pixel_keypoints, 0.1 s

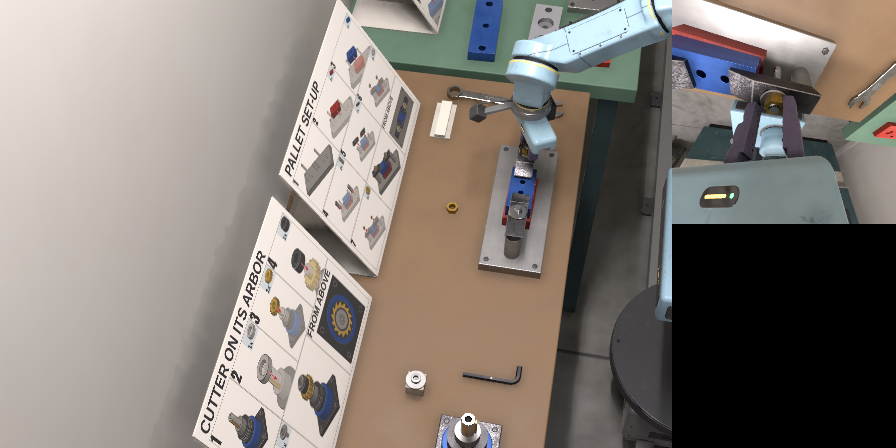R 344 -150 1943, 7 58 81, -25 -78 58, 27. Base. Camera 1617, -7 -58 -81

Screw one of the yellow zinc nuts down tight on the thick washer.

R692301497692384497682355497 B500500500
